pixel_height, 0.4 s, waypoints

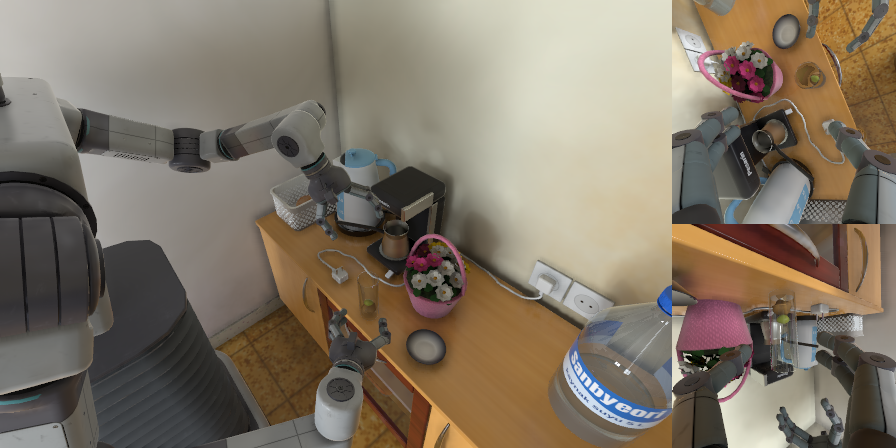R 2 682 466, 20 34 92, -98 0 22, 72, tips 0 -45 146, 12 44 147, -12 44 147. L 0 514 613, 44 89 -8, -89 43 -14, 100, tips 0 59 145, 12 -58 147, -12 -58 147. Camera 775, -5 64 76, 100 8 0

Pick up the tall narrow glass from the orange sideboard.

R363315088500500500490t500505500i500495500m500495500 L353221261t500500500i500500499m500500499
